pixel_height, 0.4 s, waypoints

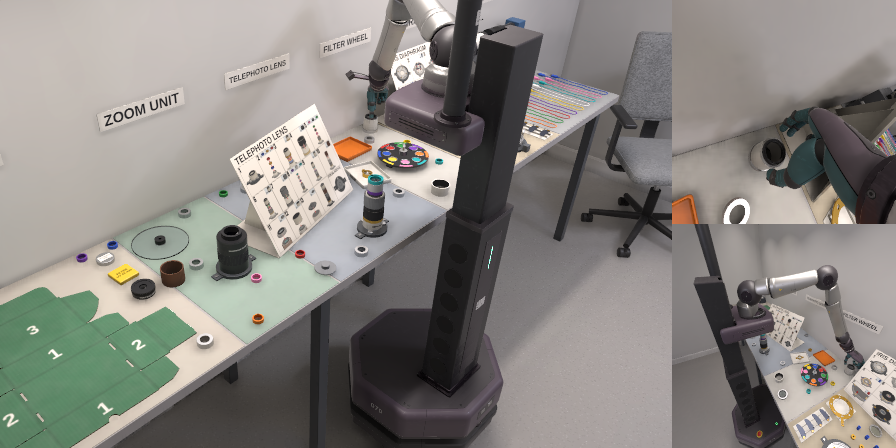R 165 977 2157, 0 100 0, 6 0 100, 63, tips 15 8 124, 24 86 125, 6 86 125, -10 40 66, -21 39 60. Base. Camera 1056, 2 57 82, 100 -3 0

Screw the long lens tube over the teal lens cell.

R370118048500500500501t500500500i500500500m500500500r500500500l500500500
